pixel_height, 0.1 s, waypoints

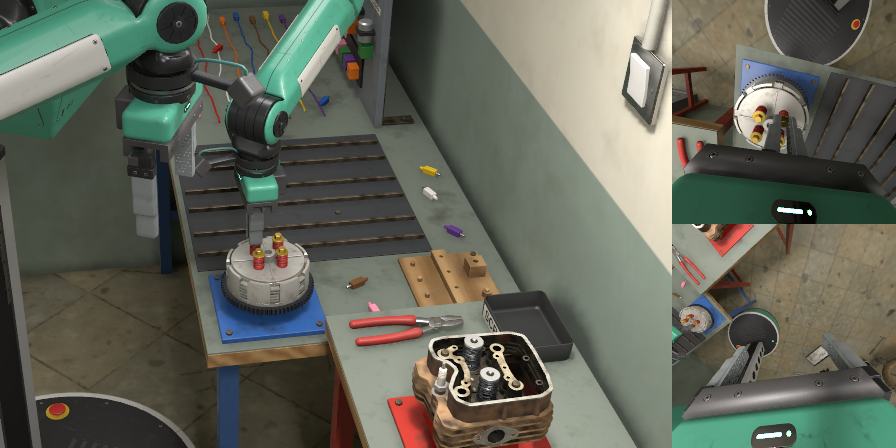R -141 636 978, 0 100 0, -20 0 -98, 110. L -73 1009 1448, 0 100 -1, -25 1 97, 9. Base. Camera 1138, 3 56 83, 100 -5 0

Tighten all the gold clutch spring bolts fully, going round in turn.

R165192502500500500500 L253238119500499500491 B500499500
